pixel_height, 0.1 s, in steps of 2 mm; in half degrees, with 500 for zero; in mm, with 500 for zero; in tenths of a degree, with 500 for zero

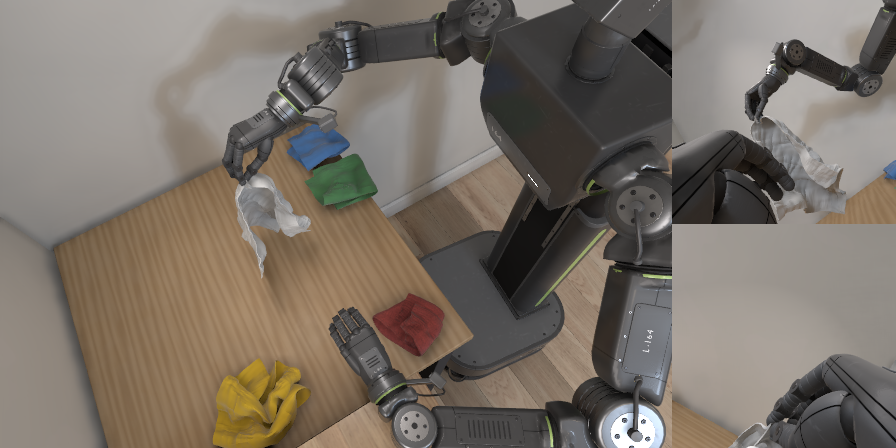R -206 621 441, -33 83 -45, -79 -50 -36, 0, tips 12 40 102, 18 46 105, 2 47 104, -11 42 102, -23 43 92. L -38 800 241, -36 63 68, 36 77 -53, 30, tips 13 -18 105, 17 -60 105, 3 -61 105, -11 -61 102, -23 -63 92. Base. Camera 1802, -8 87 48, 100 9 0

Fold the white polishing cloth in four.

R245177591t506526483i498481491m501491496r500500500l500500500 L353322501500500500501t500500500i500500500m500501499r500500500l500500500 B500500500
